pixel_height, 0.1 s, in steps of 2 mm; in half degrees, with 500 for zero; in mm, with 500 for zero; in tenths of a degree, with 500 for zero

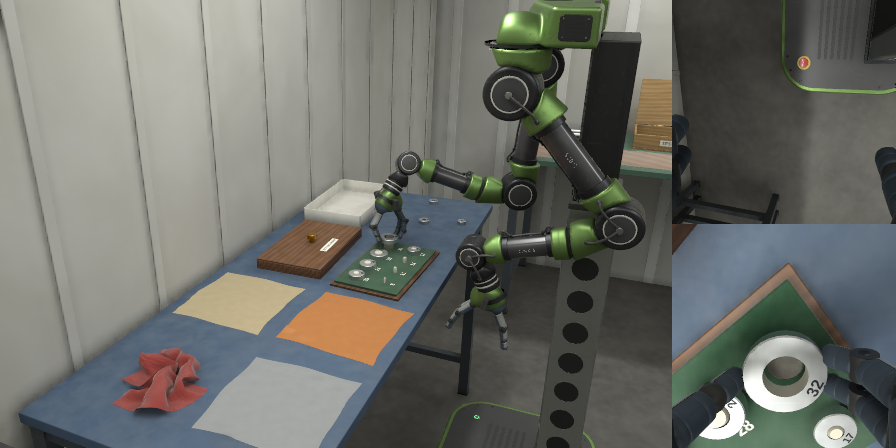R 157 775 1804, 3 100 2, 87 -3 49, 52, tips 0 -35 145, 12 34 146, -12 34 146. L 361 886 1411, -15 98 14, 86 20 -46, 126, tips 0 75 145, 12 -74 147, -12 -74 147. Base. Camera 1690, 0 38 93, 100 1 0

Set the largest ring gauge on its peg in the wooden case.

R388235457500500500485t500513497i500489498m500489498 L476332402 B500500500
